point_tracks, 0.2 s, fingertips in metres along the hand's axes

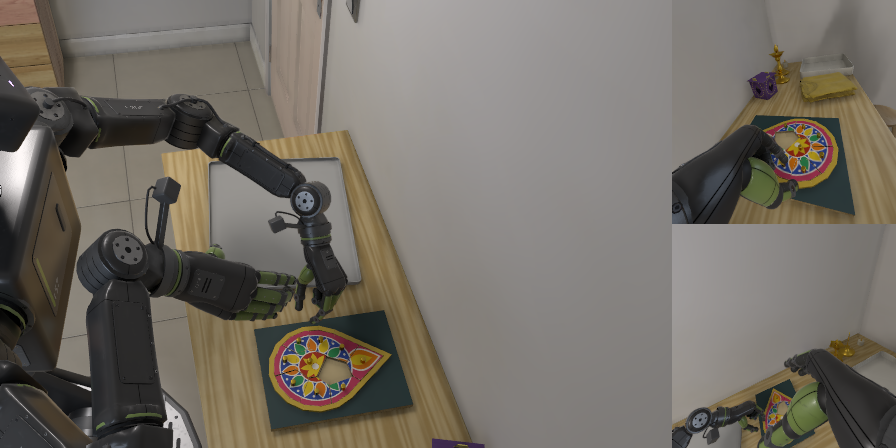R -119 61 1002, 21 -7 97, 90 40 -17, 96, tips 15 -12 123, 21 106 124, 4 106 125, -13 107 122, -28 104 102. L -56 171 1397, -37 80 47, -69 -57 44, 14, tips 15 -27 125, 15 -67 125, 7 -43 74, -10 -40 66, -22 -39 60. Base. Camera 1264, 8 -64 -77
0: (218.6, 278.9, 0.885)
1: (214.5, 249.1, 1.012)
2: (287.0, 283.3, 0.993)
3 thumb: (0.015, -0.012, 0.123)
4 index: (0.021, 0.106, 0.124)
5 middle: (0.004, 0.106, 0.125)
6 ring: (-0.013, 0.107, 0.122)
7 little: (-0.028, 0.104, 0.102)
10: (328.5, 262.8, 1.341)
11: (300.5, 305.1, 1.404)
12: (312.1, 315.9, 1.389)
13 thumb: (0.015, -0.027, 0.125)
14 index: (0.015, -0.067, 0.125)
15 middle: (0.007, -0.043, 0.074)
16 ring: (-0.010, -0.040, 0.066)
17 little: (-0.022, -0.039, 0.060)
base: (0.000, 0.000, 0.000)

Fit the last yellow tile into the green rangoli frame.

0: (218.6, 278.5, 0.886)
1: (214.5, 249.0, 1.012)
2: (287.0, 283.2, 0.993)
10: (322.8, 239.4, 1.377)
11: (296.5, 283.7, 1.436)
12: (308.9, 293.0, 1.423)
17 little: (-0.021, -0.039, 0.059)
